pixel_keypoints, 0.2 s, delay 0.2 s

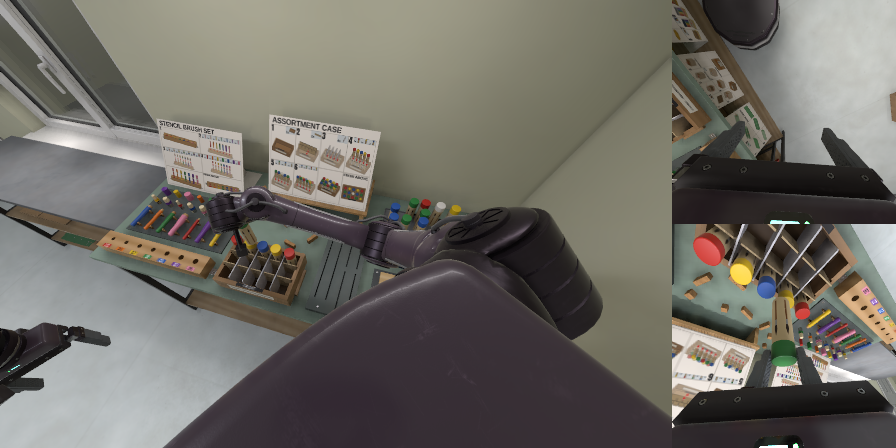R -289 -9 698, -25 6 97, -89 37 -26, 35. L -557 289 486, 0 58 81, -76 53 -38, 110. Base. Head -41 54. Camera 1633, 0 -58 -81

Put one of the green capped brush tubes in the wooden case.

R367501475386500477370510478 L170693500 B500500500
